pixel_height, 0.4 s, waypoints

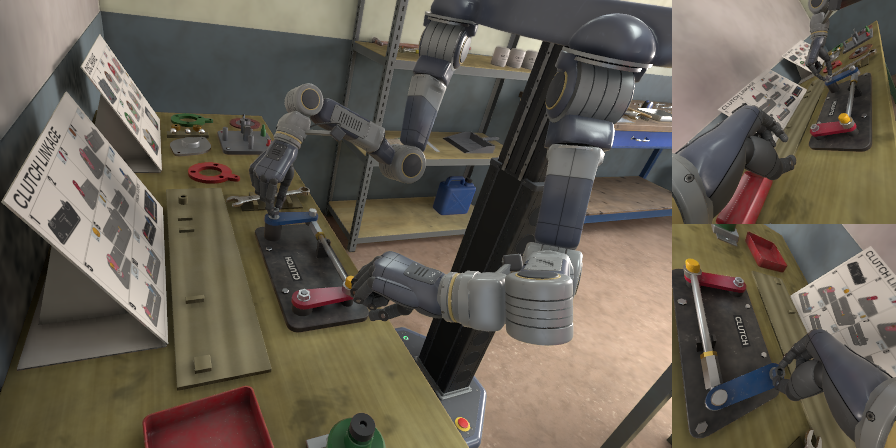R -67 447 781, 1 100 -1, -43 -1 -90, 6, tips 15 32 124, 15 61 126, 6 45 63, -10 43 56, -22 42 51. L 106 399 454, -39 88 26, 73 47 -49, 13, tips 15 -27 124, 16 -66 125, 6 -43 74, -10 -40 66, -21 -39 60. Base. Camera 527, 8 51 85, 99 -15 0

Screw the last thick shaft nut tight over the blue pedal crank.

R273207078500500500494t501509498i501491497m500500500r500500500l500500500 L366301129500500500499t500500500i500500500m500500500r500500500l500500499 B500500500
